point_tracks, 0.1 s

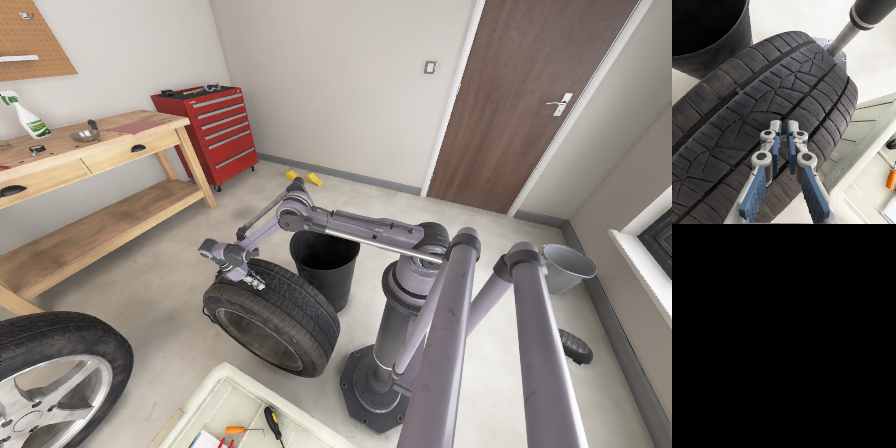R -290 226 849, 44 64 63, 35 53 -78, 7. Camera 1396, 0 -76 -64
0: (235.6, 266.4, 0.774)
1: (258.2, 280.2, 0.859)
2: (258.8, 285.3, 0.839)

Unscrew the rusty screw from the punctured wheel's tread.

0: (236.2, 267.9, 0.778)
1: (258.3, 281.7, 0.864)
2: (258.8, 285.6, 0.848)
